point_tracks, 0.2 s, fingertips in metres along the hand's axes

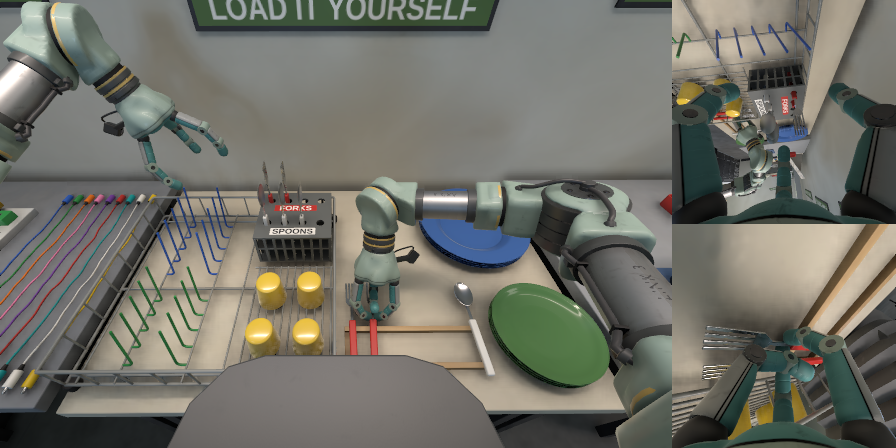R 76 187 589, -3 95 31, -6 31 -95, 13, tips 0 24 110, 9 3 144, -9 3 144. L -278 -128 568, 42 57 71, -42 -57 71, 109, tips 0 63 146, 54 -31 147, -54 -31 147. Base. Head 0 46. Camera 1330, 0 -69 -72
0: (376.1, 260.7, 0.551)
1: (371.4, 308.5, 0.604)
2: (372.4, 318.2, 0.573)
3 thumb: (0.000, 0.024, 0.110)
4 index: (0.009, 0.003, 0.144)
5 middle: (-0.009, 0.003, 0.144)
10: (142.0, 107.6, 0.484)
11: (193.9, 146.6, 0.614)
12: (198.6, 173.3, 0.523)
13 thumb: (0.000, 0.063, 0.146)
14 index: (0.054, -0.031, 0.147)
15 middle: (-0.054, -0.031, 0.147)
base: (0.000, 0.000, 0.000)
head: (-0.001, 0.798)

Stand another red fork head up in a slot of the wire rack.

0: (377.5, 254.0, 0.538)
1: (371.7, 303.8, 0.590)
2: (372.7, 309.9, 0.571)
4 index: (0.002, 0.002, 0.140)
5 middle: (-0.002, 0.002, 0.141)
10: (142.0, 107.6, 0.484)
11: (194.0, 146.5, 0.614)
12: (198.7, 173.4, 0.523)
14 index: (0.053, -0.031, 0.147)
15 middle: (-0.054, -0.032, 0.147)
